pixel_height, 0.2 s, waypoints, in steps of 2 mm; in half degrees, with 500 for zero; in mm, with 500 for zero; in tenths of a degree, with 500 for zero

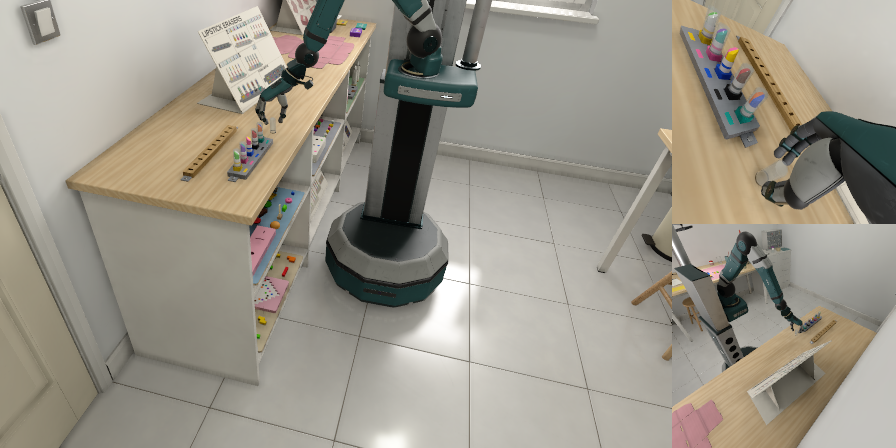R -168 678 1415, 0 100 0, -97 0 -23, 33, tips 15 23 124, 23 70 125, 6 71 125. Base. Camera 1526, 4 62 79, 100 -6 0

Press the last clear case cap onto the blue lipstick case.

R272118424500500500490t500508500i500495500m500492500 B500500500
